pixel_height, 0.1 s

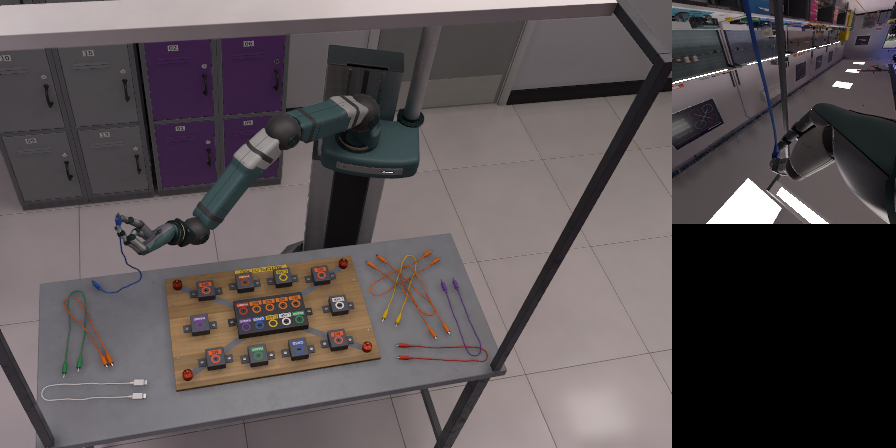R -388 1425 1127, -70 -72 4, -6 0 -100, 6, tips 13 31 124, 16 60 126, 6 45 65. Base. Camera 1846, 8 77 63, 100 -10 0

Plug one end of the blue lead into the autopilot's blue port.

R118210475501503505494t501506499i500495499m500500499 B500500500
